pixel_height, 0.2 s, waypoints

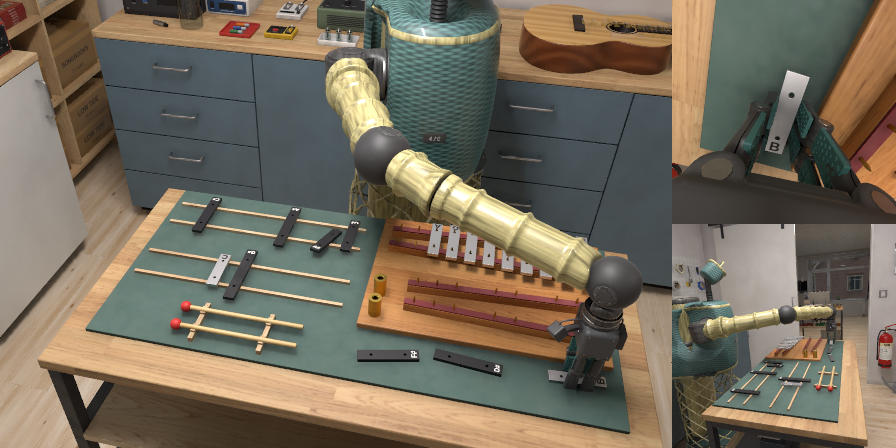R 453 950 778, -1 100 0, 17 0 98, 23. Base. Camera 977, 0 61 79, 100 -1 0

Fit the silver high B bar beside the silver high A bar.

R578374027500502500491 B500500501
